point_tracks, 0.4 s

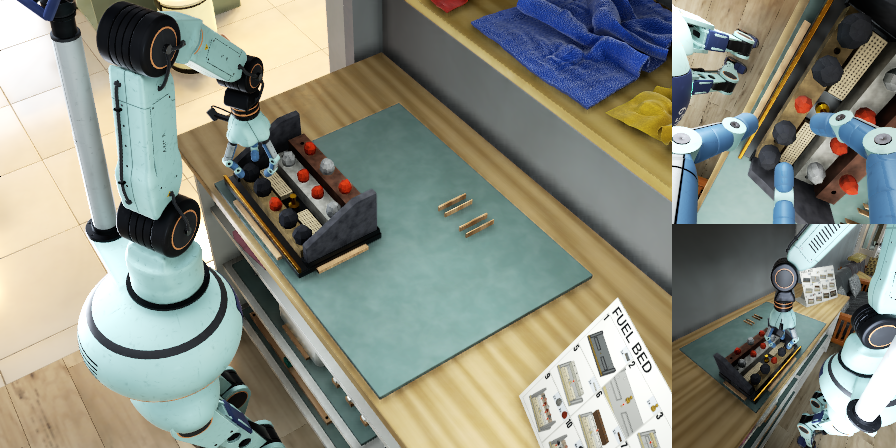R -179 -127 1845, 5 69 72, 85 -40 34, 50, tips 0 -33 147, 28 16 146, -29 17 147. Base. Camera 1436, -5 -69 -72
0: (246.6, 122.5, 1.758)
1: (239.1, 171.3, 1.833)
2: (267.2, 159.2, 1.856)
3: (0.000, -0.033, 0.147)
4: (0.028, 0.016, 0.146)
5: (-0.029, 0.017, 0.147)
base: (0.000, 0.000, 0.000)

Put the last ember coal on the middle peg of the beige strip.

done
